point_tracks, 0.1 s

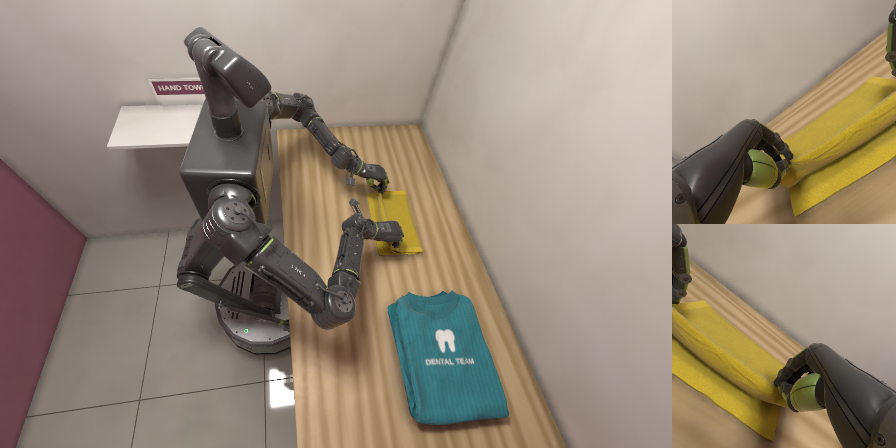R 199 51 1143, 23 45 86, 95 -31 -9, 0, tips 15 50 120, 22 52 124, 3 57 126, -12 49 122, -27 51 110. L 175 -135 1266, 26 57 78, -97 18 19, 0, tips 14 -47 121, 22 -58 126, 2 -55 125, -12 -50 121, -28 -52 109. Base. Camera 1020, 7 -56 -82
0: (386.8, 221.9, 1.040)
1: (387.0, 237.8, 1.144)
2: (392.3, 236.2, 1.142)
3: (0.015, 0.050, 0.120)
4: (0.022, 0.052, 0.124)
5: (0.003, 0.057, 0.126)
6: (-0.012, 0.049, 0.122)
7: (-0.027, 0.051, 0.110)
10: (373.5, 168.5, 1.173)
11: (375.9, 190.0, 1.268)
12: (380.8, 189.0, 1.265)
13: (0.014, -0.047, 0.121)
14: (0.022, -0.058, 0.126)
15: (0.002, -0.055, 0.125)
16: (-0.012, -0.050, 0.121)
17: (-0.028, -0.052, 0.109)
base: (0.000, 0.000, 0.000)

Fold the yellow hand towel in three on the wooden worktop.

0: (383.1, 223.9, 1.045)
1: (383.8, 239.3, 1.150)
2: (389.1, 237.7, 1.148)
3: (0.021, 0.078, 0.101)
4: (0.019, 0.033, 0.114)
5: (0.005, 0.042, 0.119)
6: (-0.013, 0.049, 0.122)
10: (370.1, 170.1, 1.180)
11: (372.9, 191.4, 1.275)
12: (377.8, 190.4, 1.271)
13: (0.021, -0.078, 0.101)
14: (0.020, -0.034, 0.114)
15: (0.004, -0.044, 0.119)
16: (-0.012, -0.051, 0.121)
